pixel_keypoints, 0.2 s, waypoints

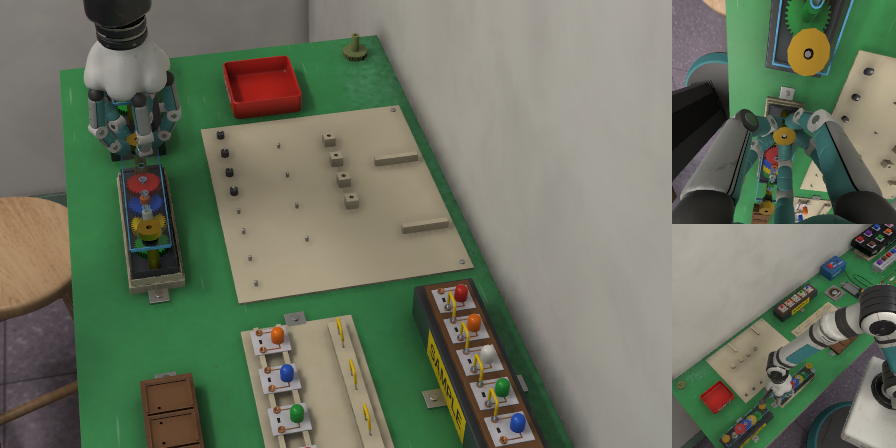R -254 -108 1365, -1 75 66, 86 35 -38, 21, tips 0 -18 146, 17 -7 146, 12 15 147, -10 16 147, -18 -5 146. Base. Camera 904, 1 -75 -66

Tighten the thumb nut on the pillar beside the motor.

R290252500295367499309377502t500519488i478518482m482479483r510473482l524503485 B500500500
